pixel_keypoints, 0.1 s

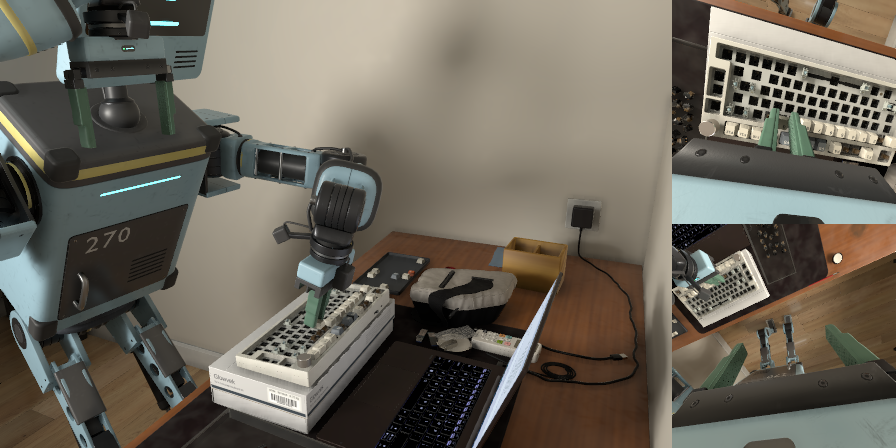R -278 -125 735, 3 95 31, -61 26 -75, 110. L -36 157 929, -20 89 42, 46 -29 84, 15. Base. Camera 1319, -2 -95 -31

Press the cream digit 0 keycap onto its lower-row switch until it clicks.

R281222500 L492552503482636500474647505 B500500500
